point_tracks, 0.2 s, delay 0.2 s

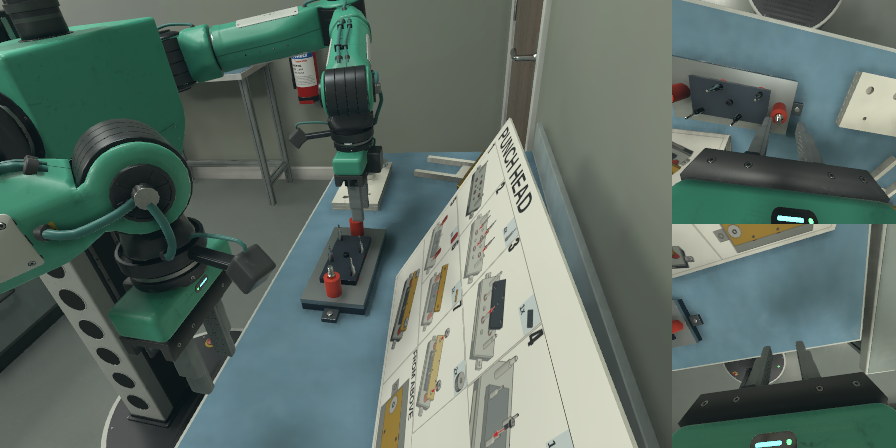R -124 138 413, 12 84 53, -27 55 -79, 35. L 44 -29 743, 13 83 54, 25 -56 79, 35. Base. Camera 454, -13 -83 -54
0: (171.4, 268.0, 0.349)
1: (224.4, 340.3, 0.435)
2: (196.7, 384.6, 0.392)
10: (352.6, 144.5, 0.678)
11: (362.4, 199.1, 0.765)
12: (356.4, 215.1, 0.721)
base: (0.000, 0.000, 0.000)

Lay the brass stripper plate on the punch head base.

0: (172.3, 267.0, 0.350)
1: (225.0, 339.5, 0.435)
2: (197.4, 383.7, 0.392)
10: (392.8, 116.9, 0.705)
11: (391.0, 167.8, 0.812)
12: (401.1, 192.1, 0.728)
